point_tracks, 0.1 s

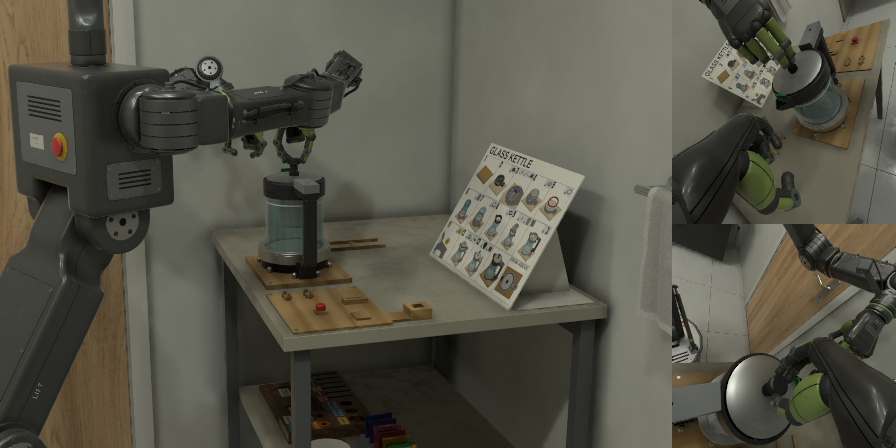R -90 -147 2139, -1 97 24, -95 -9 31, 23, tips 15 29 123, 24 68 125, 6 66 125, -10 40 64, -21 39 57. L -217 -154 2295, -2 97 24, -91 -12 40, 20, tips 17 -23 106, 17 -72 107, 6 -44 74, -10 -40 66, -21 -39 60. Base. Camera 623, 0 -97 -24
0: (294.5, 101.7, 2.110)
1: (303.3, 156.9, 2.132)
2: (285.2, 155.6, 2.146)
3: (0.015, 0.029, 0.123)
4: (0.024, 0.068, 0.125)
5: (0.006, 0.066, 0.125)
6: (-0.010, 0.040, 0.064)
7: (-0.021, 0.039, 0.057)
10: (242.7, 106.9, 2.266)
11: (235.5, 156.9, 2.303)
12: (250.4, 158.4, 2.287)
13: (0.017, -0.023, 0.106)
14: (0.017, -0.072, 0.107)
15: (0.006, -0.044, 0.074)
16: (-0.010, -0.040, 0.066)
17: (-0.021, -0.039, 0.060)
base: (0.000, 0.000, 0.000)

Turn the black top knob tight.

0: (294.2, 102.0, 2.110)
1: (299.4, 157.1, 2.133)
2: (288.5, 155.9, 2.146)
3: (0.016, 0.041, 0.120)
4: (0.023, 0.060, 0.123)
5: (0.006, 0.059, 0.122)
6: (-0.010, 0.040, 0.061)
7: (-0.021, 0.040, 0.056)
10: (242.6, 106.9, 2.266)
11: (235.4, 156.9, 2.304)
12: (250.2, 158.5, 2.287)
13: (0.017, -0.022, 0.106)
14: (0.017, -0.072, 0.108)
